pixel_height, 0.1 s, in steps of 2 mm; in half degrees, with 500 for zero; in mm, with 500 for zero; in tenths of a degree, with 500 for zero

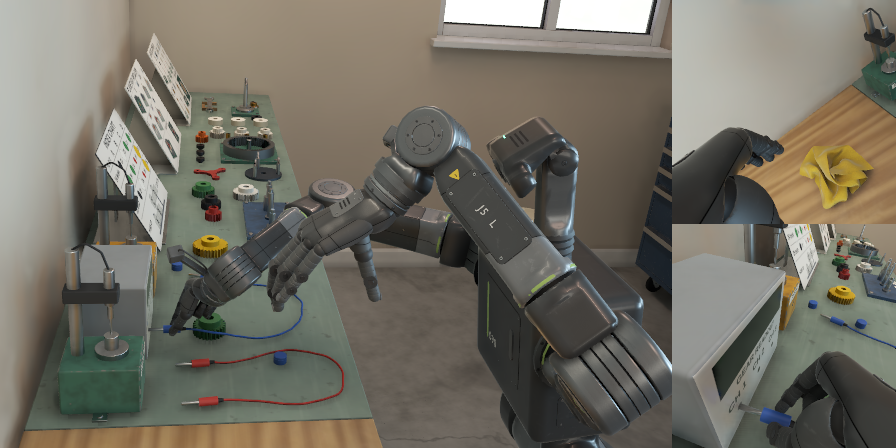R -247 763 1283, -47 88 -7, -14 0 99, 3, tips 16 34 124, 16 59 126, 6 45 62, -10 43 56, -22 42 51. L 21 434 828, 0 100 0, 99 0 15, 96, tips 15 12 123, 21 -106 124, 4 -106 125, -13 -107 122, -28 -104 102. Base. Camera 1663, 3 38 92, 100 -8 0

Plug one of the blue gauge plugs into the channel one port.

R173325450500500500497t501509497i501491497m500500500r500500500l500500500 L325292615 B500500500
